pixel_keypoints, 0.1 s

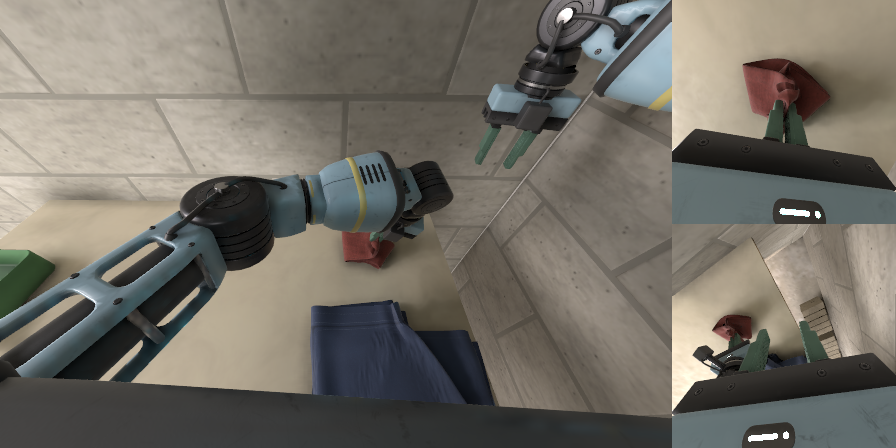R 312 -128 440, -1 67 74, 96 20 -18, 43. L 102 33 564, -25 45 86, 95 27 14, 5. Base. Head 3 49. Camera 520, 0 -66 -75

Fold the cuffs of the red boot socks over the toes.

R697301501 L567489517546523514539520516 B500500500 E499500
